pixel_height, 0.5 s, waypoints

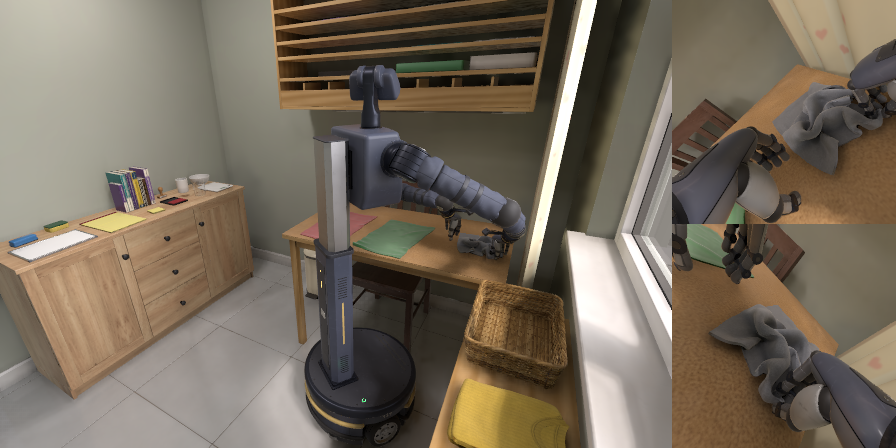R 685 731 1335, 2 99 11, 14 -11 98, 0, tips 15 36 125, 22 51 126, 4 50 125, -13 47 121, -27 49 109. L 517 661 1411, 3 100 4, -61 5 -79, 42, tips 15 -18 124, 21 -76 125, 4 -75 126, -12 -76 122, -28 -78 109. Base. Camera 788, -1 39 92, 100 3 0

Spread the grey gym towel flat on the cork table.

R494253065500500500500t504533485i497480490m502491496r500500500l500500500 L452234127500500500499t500500500i500500501m500500500r500500500l500500500 B500500500
